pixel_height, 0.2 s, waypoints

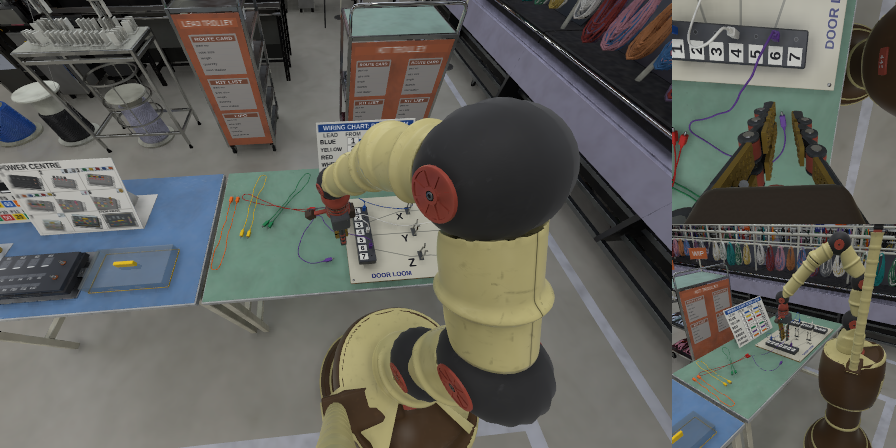R 23 716 406, 10 99 2, 19 0 -98, 19. Base. Head -13 57. Camera 895, 0 84 54, 100 0 0

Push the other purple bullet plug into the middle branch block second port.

R327247113510491461500 B500499500 E499500
